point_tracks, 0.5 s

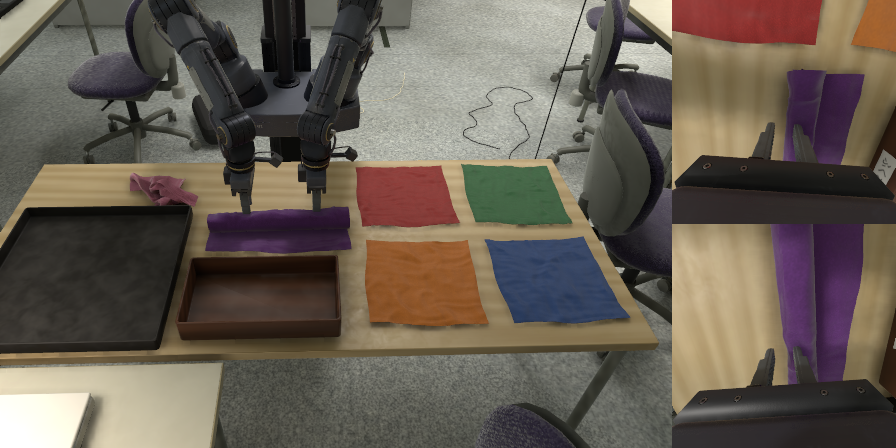R -229 -49 1348, -1 74 67, 4 67 -74, 26. L -50 -55 1358, -2 75 67, 4 67 -74, 26. Base. Camera 927, 1 -74 -67
0: (240.8, 166.0, 1.267)
1: (246.8, 198.3, 1.365)
2: (245.2, 209.8, 1.331)
10: (315.2, 163.7, 1.278)
11: (315.7, 207.3, 1.341)
12: (315.5, 196.1, 1.375)
base: (0.000, 0.000, 0.000)

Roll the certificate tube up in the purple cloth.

0: (240.0, 172.1, 1.253)
1: (246.1, 204.3, 1.350)
2: (244.5, 216.1, 1.316)
10: (315.4, 169.7, 1.262)
11: (315.9, 213.4, 1.325)
12: (315.7, 201.8, 1.359)
